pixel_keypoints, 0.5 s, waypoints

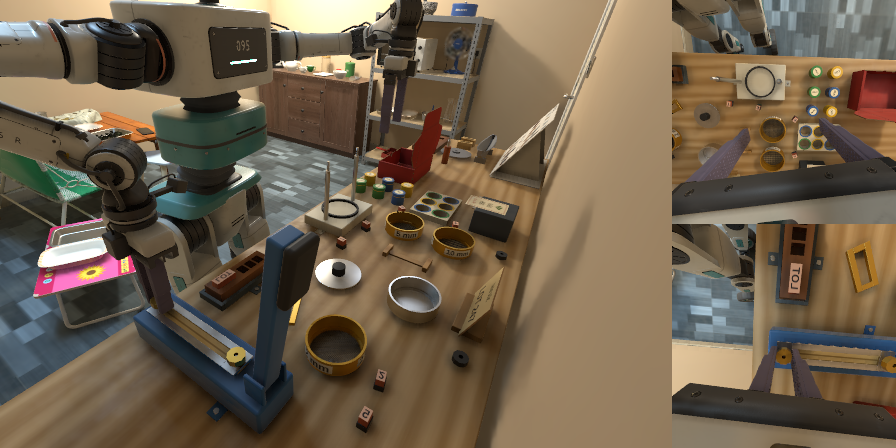R -317 137 594, -6 85 53, 81 35 -48, 26. L 153 -282 915, -5 85 52, 38 -46 80, 128. Base. Camera 524, 5 -85 -52

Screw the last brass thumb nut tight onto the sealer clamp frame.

R307531499321602502327622494 L560277500 B500500500
